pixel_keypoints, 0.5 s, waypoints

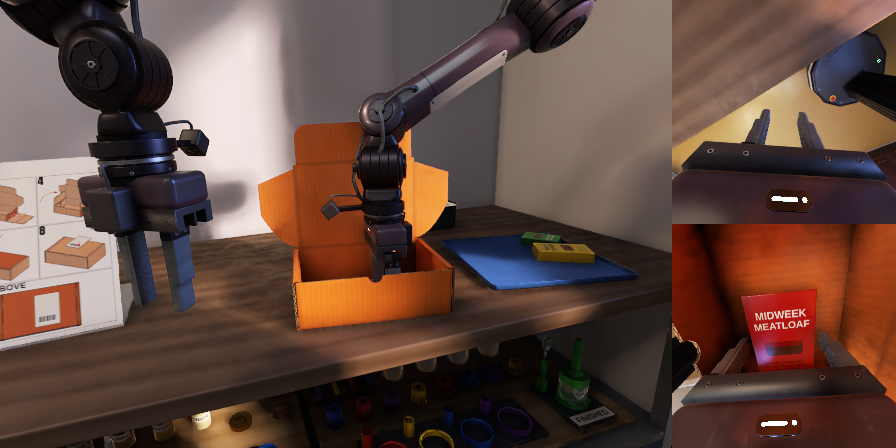R 85 110 632, 6 96 26, -10 -25 96, 100. L -173 70 366, 6 96 26, 94 4 -34, 40. Base. Camera 293, -5 -97 -26

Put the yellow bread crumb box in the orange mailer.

R552408460562533459544502466 L305425500352608499306598499 B500500500
